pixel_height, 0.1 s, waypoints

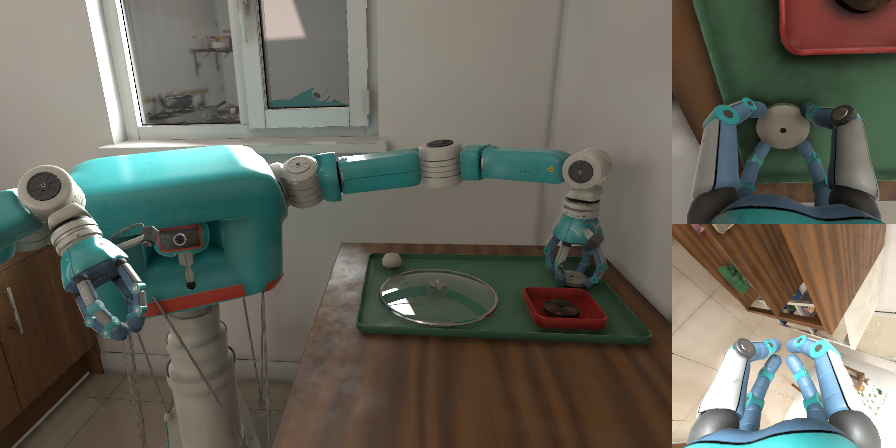R -290 322 538, 53 74 -42, -15 -40 -90, 13, tips 0 -14 123, 13 0 123, 0 13 123, -13 0 123. L 446 416 828, -1 100 1, -81 0 -58, 51, tips 0 32 123, 33 0 122, 0 -33 122, -31 0 122. Base. Camera 433, -1 33 94, 100 4 0

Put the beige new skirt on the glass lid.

R127324112500499500499t500500500i500500500m500500500r499500500 L571269028500499499486t500489497i485500496m500515495r513500496 B500500499
